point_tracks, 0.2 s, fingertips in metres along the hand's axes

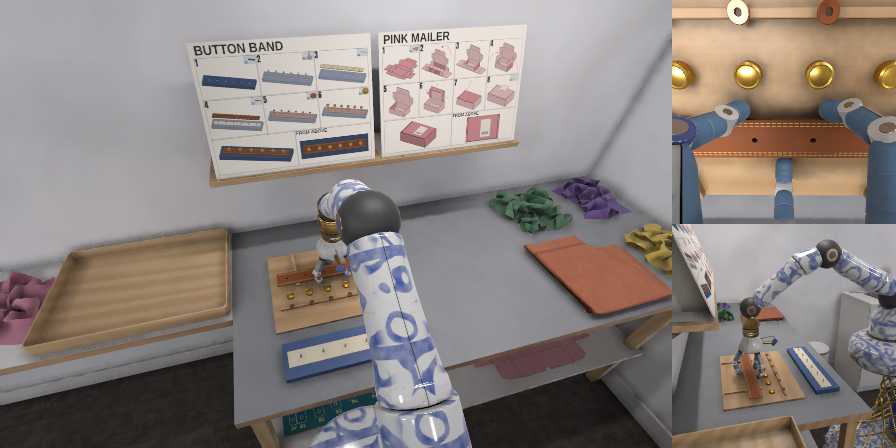R -10 143 966, 0 74 67, -96 -18 20, 70, tips 0 -42 147, 37 22 147, -37 22 147. Base. Head -15 41. Camera 769, 0 -75 -66
0: (331.4, 242.4, 0.886)
1: (346.2, 273.2, 0.957)
2: (317.7, 267.0, 0.976)
3 thumb: (0.000, -0.042, 0.147)
4 index: (0.037, 0.022, 0.147)
5 middle: (-0.037, 0.022, 0.147)
base: (0.000, 0.000, 0.000)
head: (-0.258, 0.722)

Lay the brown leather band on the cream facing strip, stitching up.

0: (331.4, 242.4, 0.886)
1: (345.4, 273.0, 0.958)
2: (318.5, 267.1, 0.975)
5 middle: (-0.031, 0.018, 0.147)
base: (0.000, 0.000, 0.001)
